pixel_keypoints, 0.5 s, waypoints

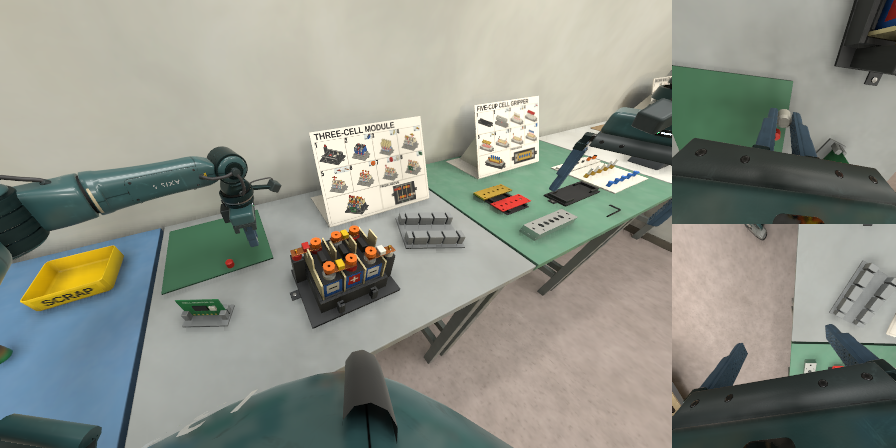R 427 -41 358, 1 76 65, -63 -51 59, 110. L -217 38 589, 1 75 66, 33 62 -71, 19. Base. Camera 502, 0 -75 -66

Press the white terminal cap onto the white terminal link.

R838341500 L459428359466501389464493369 B500500500
